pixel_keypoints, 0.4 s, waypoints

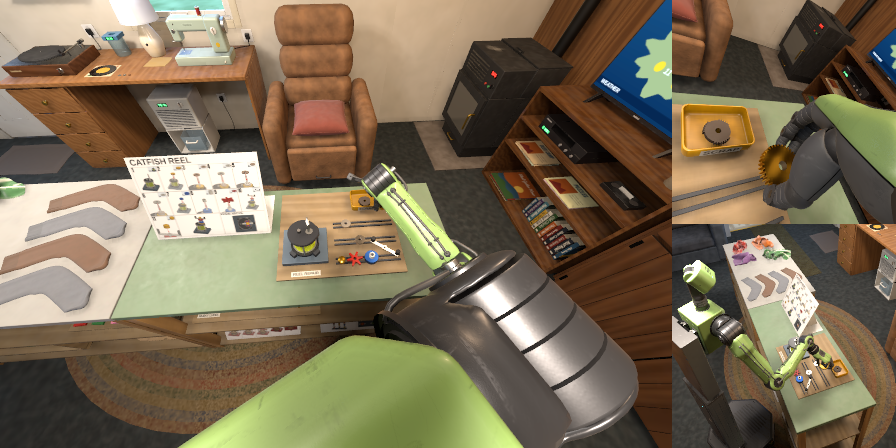R 156 -75 789, 0 56 83, 59 -67 45, 45, tips 15 15 125, 24 75 125, 7 76 125, -10 43 56. Base. Head -31 56. Camera 759, 0 -56 -83

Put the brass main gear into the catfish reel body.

R534415413527467425532450423t501512499i500494499m500494498r500500500 B500500500 E500500
